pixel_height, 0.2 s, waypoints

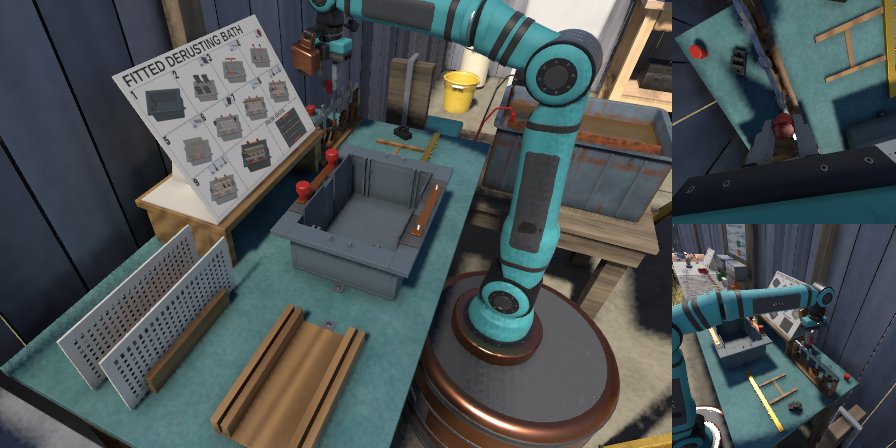R -16 442 1108, 0 100 1, 84 1 -55, 27. Base. Camera 639, 0 65 76, 100 0 0

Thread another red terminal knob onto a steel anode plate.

R344092201499474500474
